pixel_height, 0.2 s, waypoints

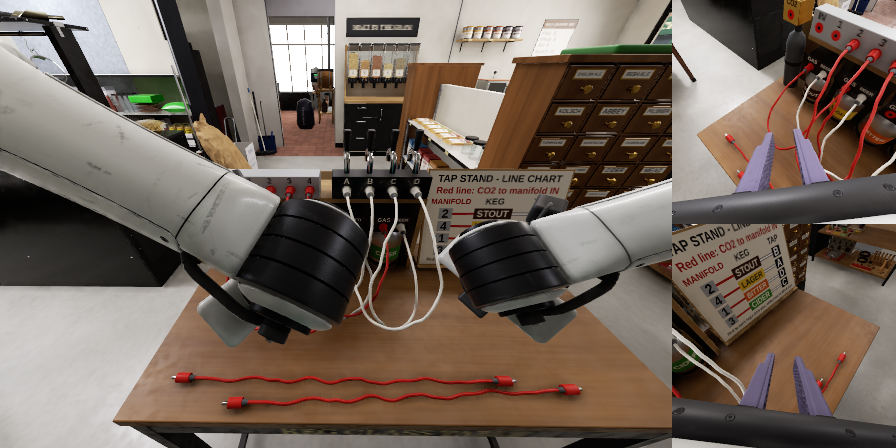R 270 316 248, 53 71 46, 54 13 -83, 30. L -128 282 237, -43 72 54, 65 -17 74, 30. Base. Head 0 35. Camera 533, 0 57 82, 100 0 0

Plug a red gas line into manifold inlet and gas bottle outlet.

R496327160495527496500 L215318188494466504500 B499500500
